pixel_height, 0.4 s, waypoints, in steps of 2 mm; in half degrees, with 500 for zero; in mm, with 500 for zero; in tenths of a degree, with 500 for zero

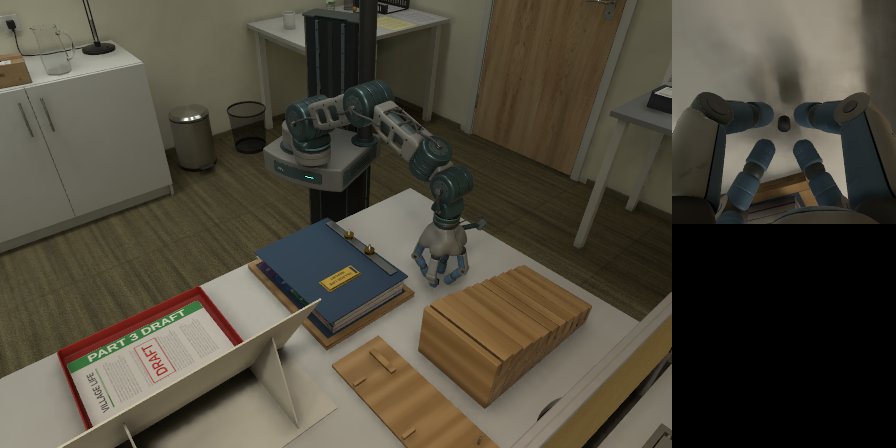R 245 817 898, 0 100 0, -47 0 -88, 34, tips 0 -26 157, 26 0 157, 0 26 157, -26 0 158. Base. Camera 1597, 0 59 81, 100 1 0

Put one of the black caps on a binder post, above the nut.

R436277384500500500501t500500500i500500500m500500500r500500500
